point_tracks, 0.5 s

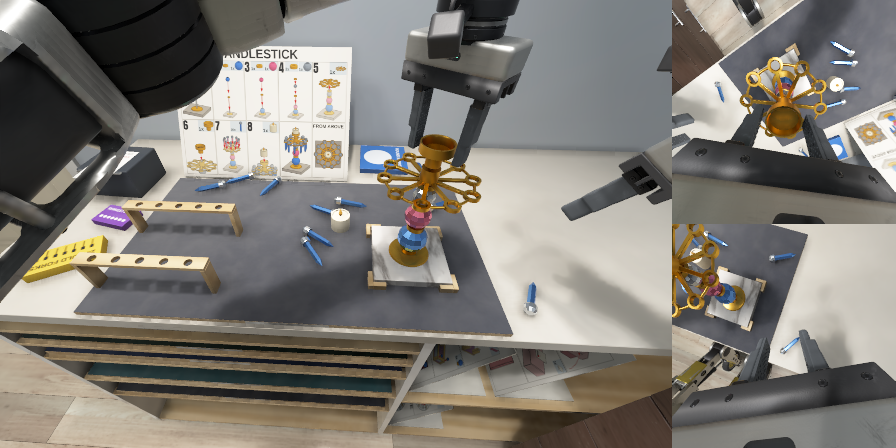R 317 -26 347, -20 39 90, 88 -33 34, 42. L 131 -101 358, 1 72 69, -69 -50 52, 55. Base. Head 3 44. Camera 411, 0 -72 -69
0: (729.8, 138.2, 0.239)
1: (573.2, 209.8, 0.336)
2: (601.3, 194.9, 0.357)
10: (466.6, 34.5, 0.275)
11: (412.2, 135.4, 0.378)
12: (463.6, 155.7, 0.339)
base: (0.000, 0.000, 0.000)
head: (0.058, 0.766)

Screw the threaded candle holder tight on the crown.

0: (729.2, 138.1, 0.239)
1: (572.9, 209.7, 0.336)
2: (601.0, 194.8, 0.358)
10: (465.9, 33.4, 0.275)
11: (407.7, 139.3, 0.369)
12: (466.6, 149.8, 0.347)
